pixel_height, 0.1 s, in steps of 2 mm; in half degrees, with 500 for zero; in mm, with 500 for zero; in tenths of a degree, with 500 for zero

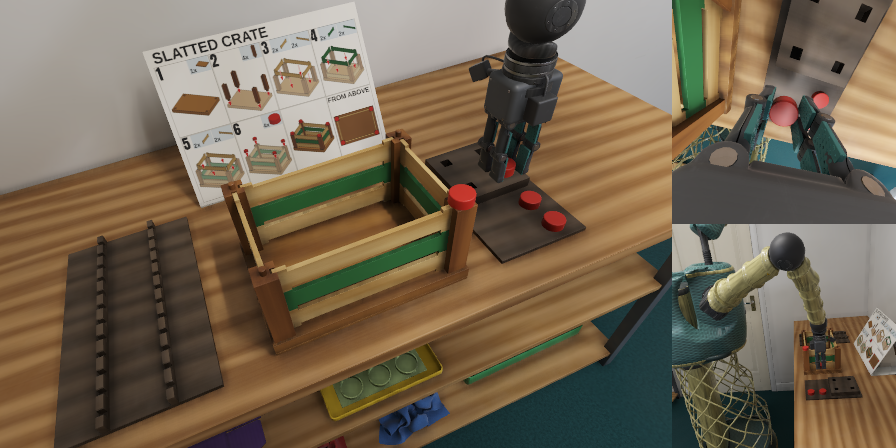R 227 427 540, -1 100 1, 93 1 37, 32. Base. Camera 1361, -6 71 70, 100 9 0

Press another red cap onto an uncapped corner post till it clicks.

R501132492500500499468
